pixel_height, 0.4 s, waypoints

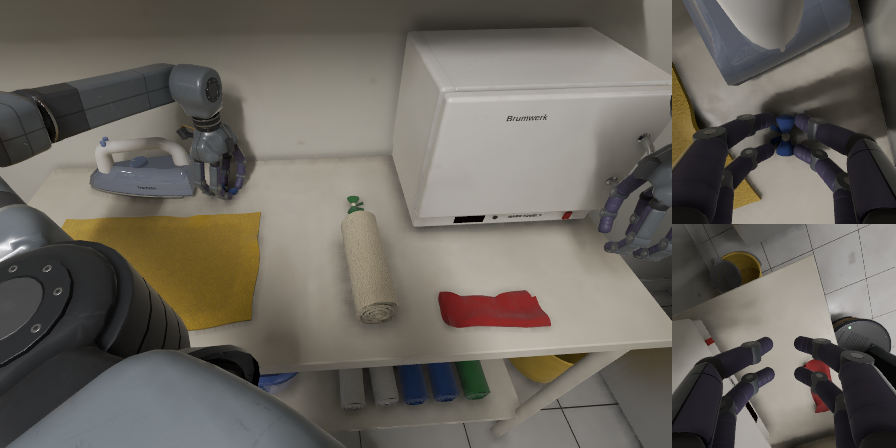R 496 450 387, 0 100 0, -28 0 -96, 26, tips 22 -22 176, 22 22 176, -22 23 176, -22 -23 176. L -285 588 678, -2 100 -1, 37 1 93, 25, tips 22 22 175, 22 -22 175, -22 -21 175, -22 23 174. Head 41 47. Camera 605, 0 73 68, 100 0 0

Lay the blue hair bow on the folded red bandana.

R623236155500500500501t500500500i500500500m500500500r500500500 L223180039500500500484t500494499i500508497m500507498r500493498
